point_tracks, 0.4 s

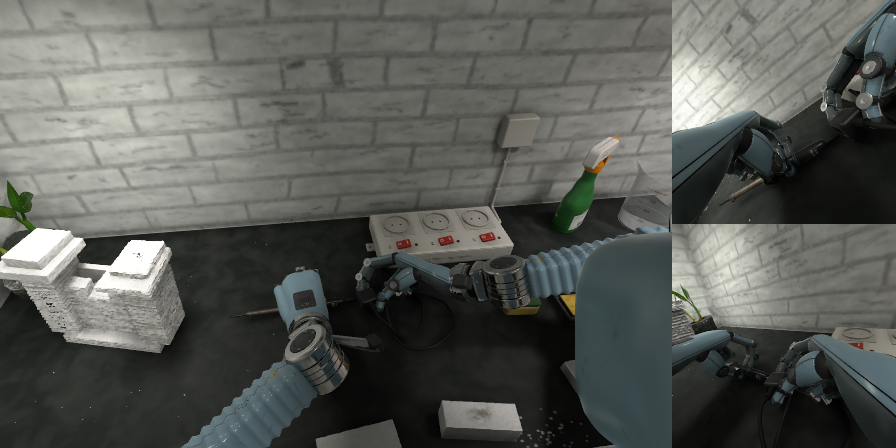R 73 140 773, -64 76 14, -49 -54 69, 35, tips 16 65 127, 26 118 128, 7 115 128, -10 65 57, -22 63 50. L -50 152 778, -1 56 83, 24 81 -54, 12, tips 17 -73 126, 26 -100 127, 7 -102 127, -10 -65 58, -22 -63 51. Camera 642, 0 -76 -65
0: (414.1, 249.2, 0.756)
1: (380.8, 305.3, 0.754)
2: (365.1, 286.5, 0.791)
3: (0.016, 0.065, 0.127)
4: (0.026, 0.118, 0.128)
5: (0.007, 0.115, 0.128)
6: (-0.010, 0.065, 0.057)
7: (-0.022, 0.063, 0.050)
10: (306.2, 272.9, 0.679)
11: (310.8, 308.7, 0.769)
12: (307.4, 293.6, 0.787)
13: (0.017, -0.073, 0.126)
14: (0.026, -0.100, 0.127)
15: (0.007, -0.102, 0.127)
16: (-0.010, -0.065, 0.058)
17: (-0.022, -0.063, 0.051)

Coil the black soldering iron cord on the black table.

0: (414.1, 249.2, 0.756)
1: (383.3, 308.3, 0.748)
2: (362.8, 283.7, 0.797)
3: (0.016, 0.054, 0.128)
4: (0.026, 0.128, 0.127)
5: (0.007, 0.124, 0.127)
6: (-0.010, 0.064, 0.063)
7: (-0.021, 0.061, 0.055)
10: (306.2, 273.4, 0.680)
11: (310.2, 306.4, 0.773)
12: (308.1, 297.0, 0.784)
13: (0.020, -0.089, 0.120)
14: (0.024, -0.091, 0.124)
15: (0.006, -0.092, 0.124)
